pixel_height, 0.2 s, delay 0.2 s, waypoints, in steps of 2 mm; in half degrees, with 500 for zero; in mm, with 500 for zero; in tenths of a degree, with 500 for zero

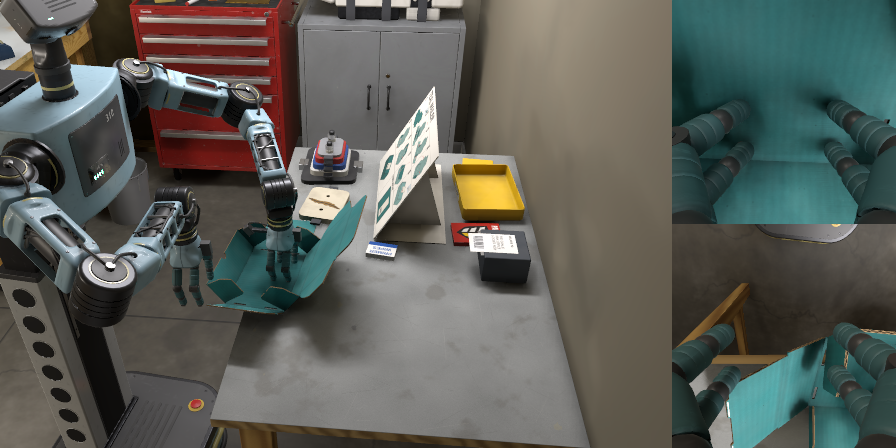R -314 925 1077, 7 100 -1, 10 0 100, 70, tips 19 -43 131, 19 43 131, -19 43 131, -19 -43 131. L -138 1009 1243, 1 100 0, 16 0 99, 54, tips 19 38 131, 19 -32 130, -19 -32 130, -19 41 131. Base. Camera 1826, 0 58 82, 100 1 0

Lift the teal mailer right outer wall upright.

R196287450500500500499t500500500i500500500m500500500r500500500 L280283405500501501497t500496500i500504500m500503500r500492499 B500500500
